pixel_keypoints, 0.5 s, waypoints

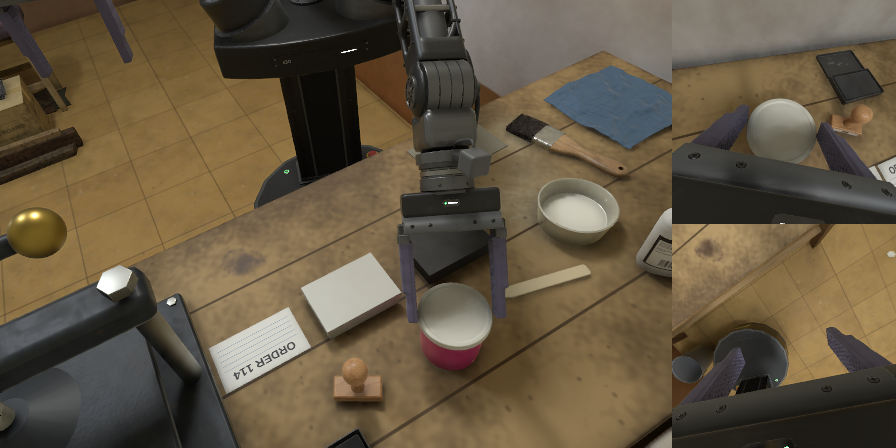R -370 -242 687, 10 65 75, -98 19 -3, 110. L 145 103 568, 8 99 6, -99 8 9, 92. Camera 601, -10 -65 -75

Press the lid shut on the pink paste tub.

R202134500293242500206265500 L611474494574626493662619494
